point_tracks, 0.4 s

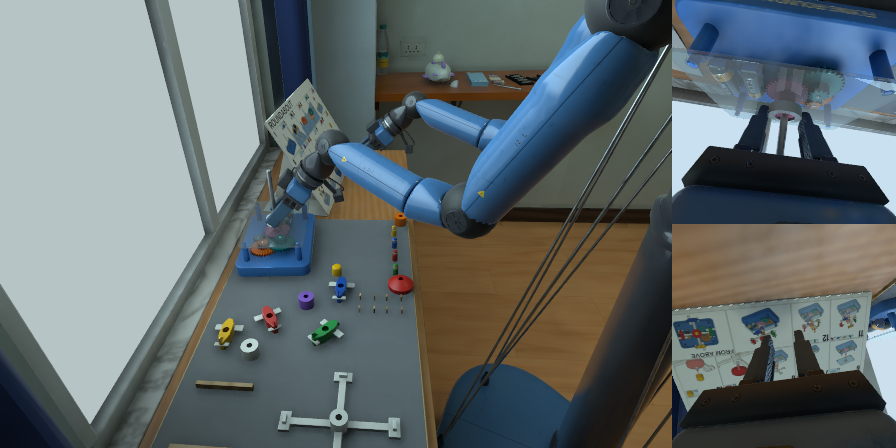R 60 -207 1272, -73 56 40, -3 56 -83, 30. L -143 -21 997, -61 63 48, -9 55 -83, 43. Base. Camera 1502, -4 -83 -55
0: (385.9, 128.3, 1.224)
1: (355.0, 150.8, 1.292)
2: (355.2, 157.8, 1.251)
10: (303.7, 179.6, 0.939)
11: (271.5, 221.3, 0.971)
12: (277.1, 206.9, 1.024)
base: (0.000, 0.000, 0.000)

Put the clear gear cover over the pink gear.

0: (386.0, 128.3, 1.224)
1: (355.0, 150.8, 1.292)
2: (355.2, 157.7, 1.251)
10: (303.7, 181.9, 0.943)
11: (270.9, 225.2, 0.968)
12: (277.8, 207.4, 1.033)
